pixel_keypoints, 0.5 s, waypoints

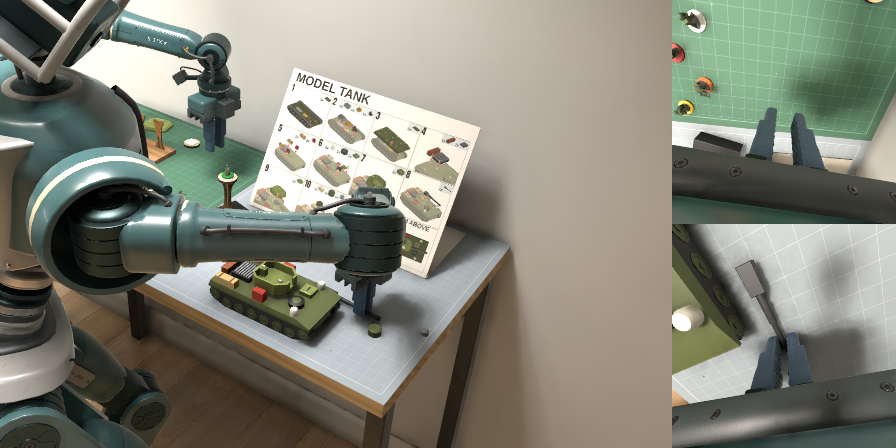R 48 145 1360, -6 83 55, 67 -37 64, 9. L -261 -174 1657, -8 83 55, 62 -39 68, 18. Base. Camera 888, 7 -83 -56

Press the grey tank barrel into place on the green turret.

R536533507524622506537609508 L378302500 B500500500
